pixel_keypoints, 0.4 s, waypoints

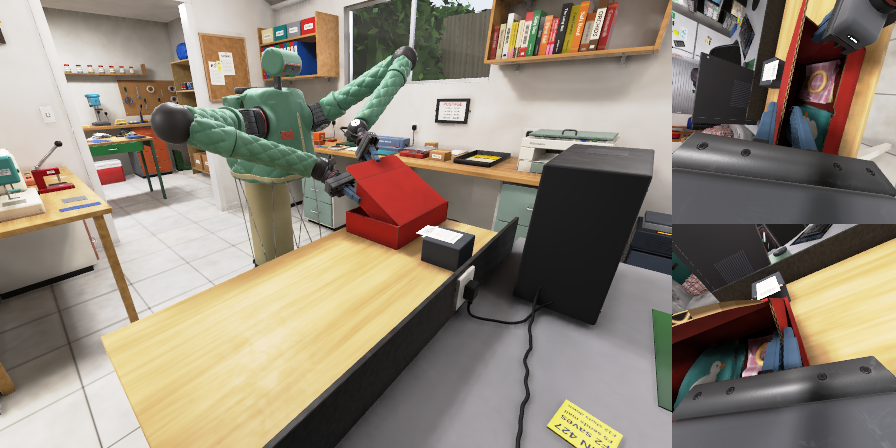R 78 -88 1059, 66 57 -49, -74 38 -55, 3. L 150 -235 1168, 29 76 -58, -36 64 67, 20. Base. Camera 468, -2 -92 -39

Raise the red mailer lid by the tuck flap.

R499435500525458504517463496 L527378500 B500500500
